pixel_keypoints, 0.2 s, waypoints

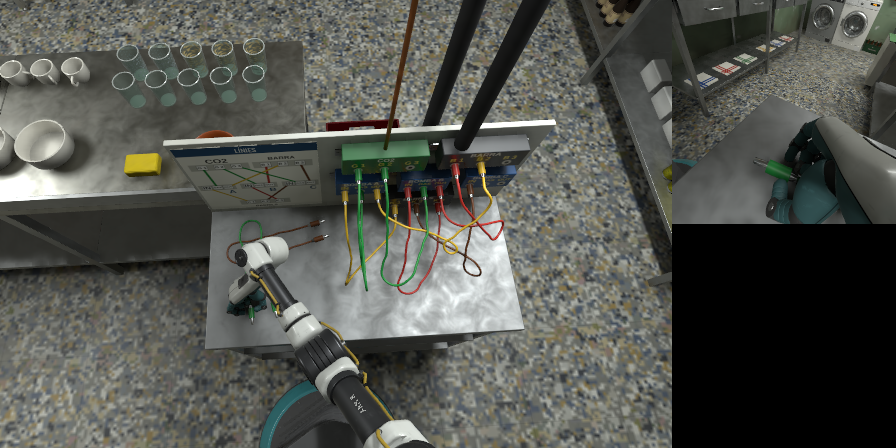R -239 249 1155, 12 74 66, -97 23 -8, 12, tips 18 27 106, 17 66 107, 6 43 75, -10 40 66, -22 39 59. Base. Camera 2003, -1 -36 -93

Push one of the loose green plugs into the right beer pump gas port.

R403590500422629500408634499t499500500i500501500m500500499r500500500l500500500 B500500500
